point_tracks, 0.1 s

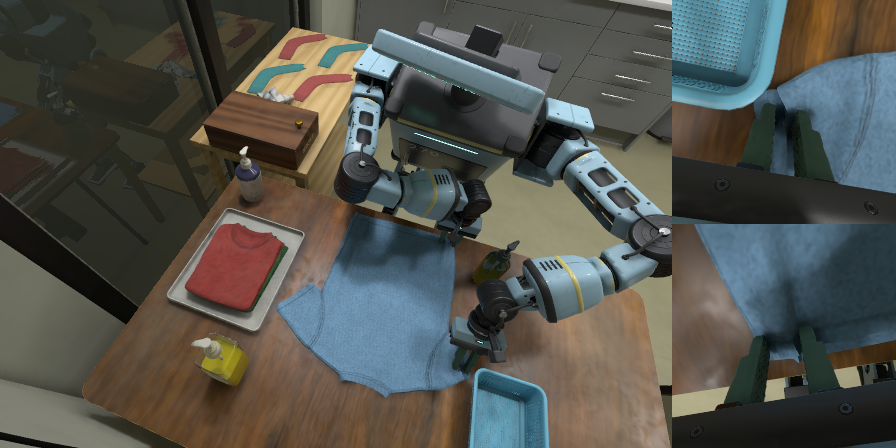R 342 52 1021, -4 57 82, -95 -28 15, 28. L 305 344 814, -19 87 46, -95 -28 15, 17. Base. Camera 871, 4 -57 -82
0: (460.8, 216.9, 0.923)
1: (455.0, 242.2, 1.018)
2: (439.3, 237.7, 1.025)
10: (479.7, 329.1, 0.758)
11: (453.1, 362.1, 0.817)
12: (468.2, 367.3, 0.811)
base: (0.000, 0.000, 0.000)

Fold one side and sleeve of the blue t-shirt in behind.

0: (458.6, 216.9, 0.925)
1: (451.7, 241.8, 1.021)
2: (437.9, 237.7, 1.027)
10: (477.1, 328.9, 0.762)
11: (452.2, 362.2, 0.819)
12: (464.1, 366.3, 0.815)
